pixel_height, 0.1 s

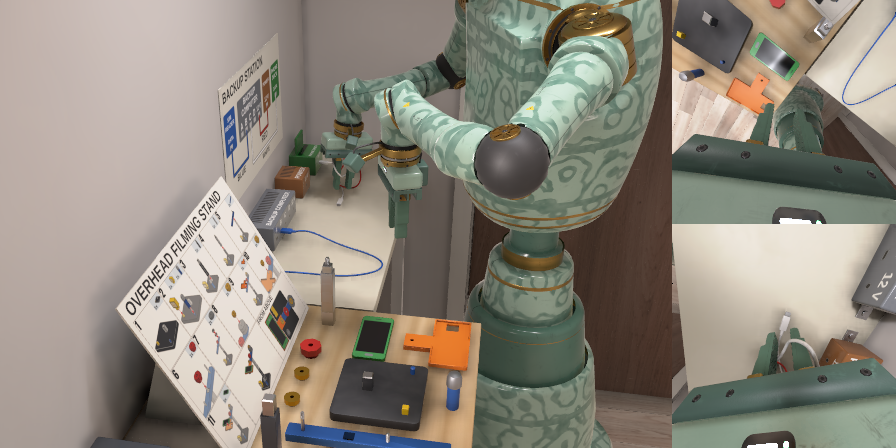R 4 797 1700, -11 99 -4, -95 -12 -30, 19. L 96 639 1191, 0 100 0, -19 0 98, 28. Base. Camera 846, -1 47 88, 100 1 0

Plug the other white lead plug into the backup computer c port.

R341191028500503500500 L397225207 B500500500
